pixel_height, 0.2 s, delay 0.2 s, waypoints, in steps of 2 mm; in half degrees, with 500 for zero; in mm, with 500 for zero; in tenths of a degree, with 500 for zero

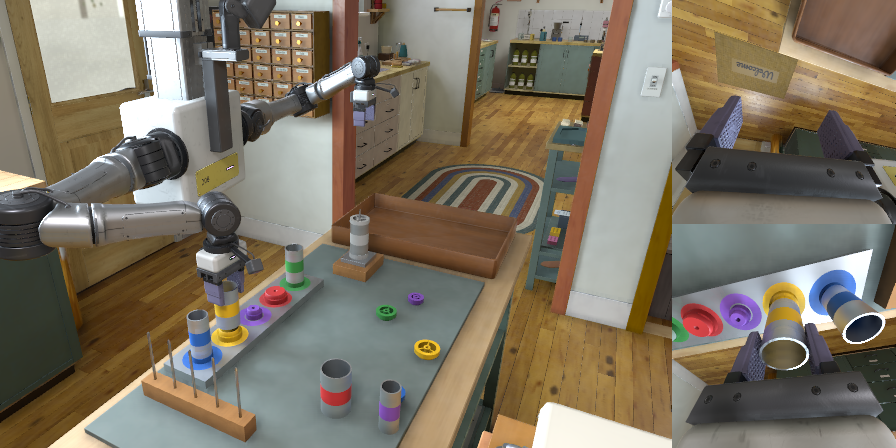R -224 553 913, 0 100 0, -51 0 -86, 49. L 99 378 1756, 0 100 0, -36 0 -93, 94. Base. Camera 1513, 0 40 92, 100 0 0

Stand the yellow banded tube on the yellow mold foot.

R225294476500500500495 B500500500
